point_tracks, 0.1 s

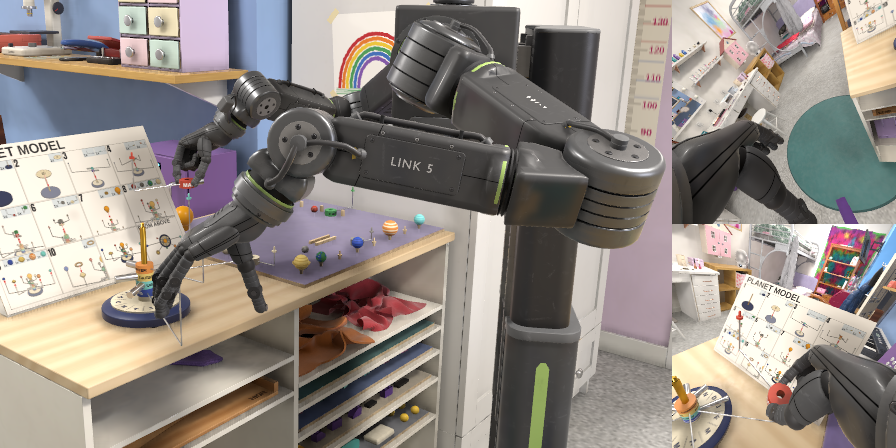R -275 -82 1451, -22 97 -13, -89 -14 44, 14, tips 13 21 104, 13 57 106, 6 38 53, -8 36 47, -18 35 43. L -130 84 831, -2 96 27, 100 1 4, 81, tips 13 10 103, 18 -89 104, 3 -90 105, -11 -90 102, -24 -88 86. Base. Camera 525, 2 -96 -27
0: (201.8, 116.5, 1.467)
1: (193.4, 179.4, 1.444)
2: (178.7, 177.2, 1.459)
3: (0.013, 0.021, 0.104)
4: (0.013, 0.057, 0.106)
5: (0.006, 0.038, 0.053)
6: (-0.008, 0.036, 0.047)
7: (-0.018, 0.035, 0.043)
10: (209.7, 191.8, 0.799)
11: (259.7, 302.9, 0.833)
12: (163.9, 302.1, 0.829)
13: (0.013, 0.010, 0.103)
14: (0.018, -0.089, 0.104)
15: (0.003, -0.090, 0.105)
16: (-0.011, -0.090, 0.102)
17: (-0.024, -0.088, 0.086)
base: (0.000, 0.000, 0.000)

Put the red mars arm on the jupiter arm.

0: (174.3, 121.1, 1.407)
1: (168.1, 186.6, 1.384)
2: (157.5, 185.7, 1.389)
3: (0.014, 0.038, 0.099)
4: (0.015, 0.040, 0.100)
10: (209.5, 192.0, 0.799)
11: (259.5, 303.1, 0.833)
12: (163.7, 302.2, 0.829)
base: (0.000, 0.000, -0.001)
